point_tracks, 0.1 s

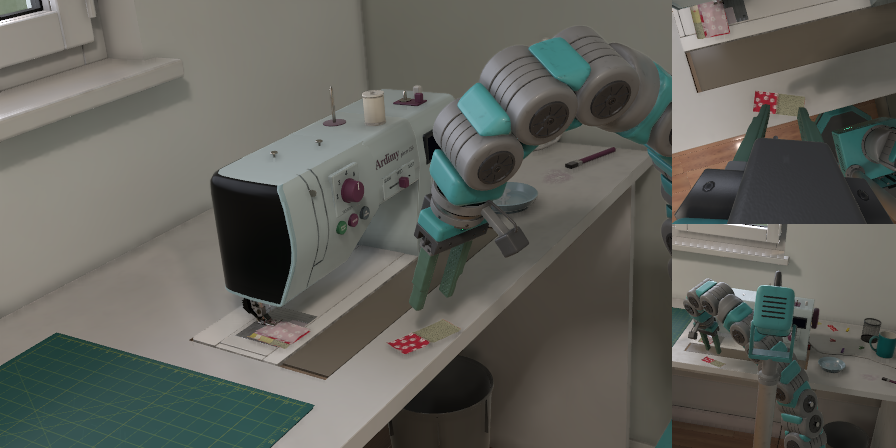R 119 85 1162, -14 73 66, 81 -30 50, 37. Camera 621, -10 -92 -38
0: (453.2, 219.9, 1.082)
1: (413.9, 299.6, 1.148)
2: (449.4, 283.9, 1.176)

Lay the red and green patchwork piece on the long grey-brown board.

0: (450.0, 222.5, 1.080)
1: (409.2, 301.0, 1.147)
2: (445.1, 285.6, 1.175)
